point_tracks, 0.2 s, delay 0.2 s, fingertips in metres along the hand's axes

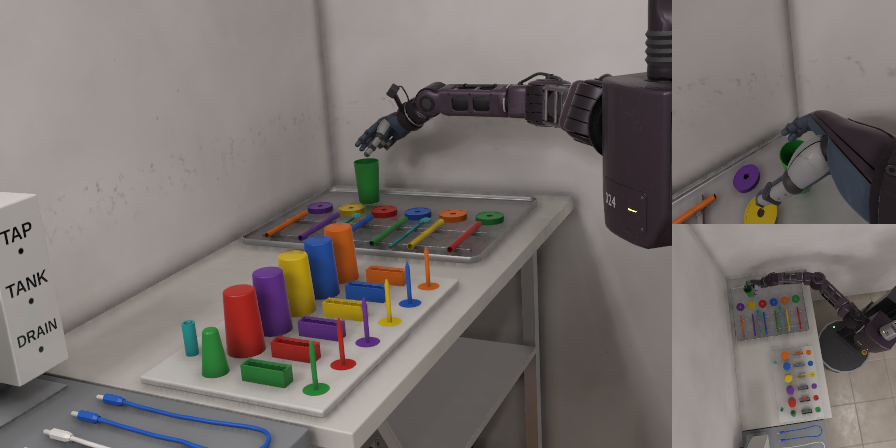R 64 -168 1969, -68 73 10, -14 -27 95, 74, tips 12 -4 105, 20 82 105, 5 82 105, -8 34 56, -18 33 50. Base. Camera 555, -9 -95 -29
0: (400.8, 107.6, 1.957)
1: (367.6, 151.5, 1.924)
2: (360.2, 143.6, 2.014)
3 thumb: (0.012, -0.004, 0.105)
4 index: (0.020, 0.082, 0.105)
5 middle: (0.005, 0.082, 0.105)
6 ring: (-0.008, 0.034, 0.056)
7 little: (-0.018, 0.033, 0.050)
base: (0.000, 0.000, 0.000)

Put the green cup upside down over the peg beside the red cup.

0: (402.1, 115.0, 1.992)
1: (366.9, 158.1, 1.970)
2: (364.4, 149.3, 2.060)
7 little: (-0.018, 0.033, 0.049)
